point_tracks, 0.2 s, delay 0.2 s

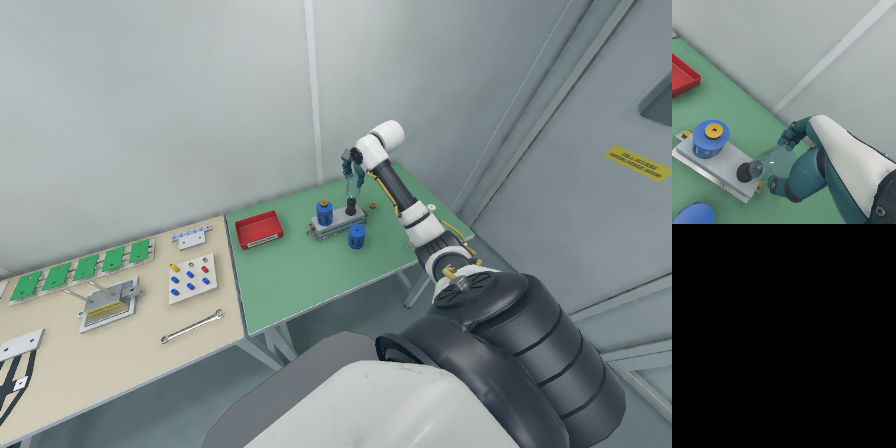R 61 -152 762, 0 64 77, -49 -67 56, 45, tips 15 17 124, 24 76 125, 6 78 125, -9 40 58, -21 40 52. Base. Head -34 50. Camera 701, 0 -64 -77
0: (355.3, 146.6, 0.670)
1: (358.2, 183.9, 0.744)
2: (348.0, 173.1, 0.781)
3: (0.015, 0.017, 0.124)
4: (0.024, 0.076, 0.125)
5: (0.006, 0.078, 0.125)
6: (-0.009, 0.040, 0.058)
7: (-0.021, 0.040, 0.052)
base: (0.000, 0.000, 0.000)
head: (-0.597, 0.874)

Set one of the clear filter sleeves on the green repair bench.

0: (376.0, 151.6, 0.681)
1: (375.5, 186.6, 0.759)
2: (367.0, 178.3, 0.788)
3: (0.016, 0.034, 0.121)
4: (0.023, 0.068, 0.124)
5: (0.006, 0.068, 0.123)
6: (-0.010, 0.041, 0.057)
7: (-0.021, 0.041, 0.052)
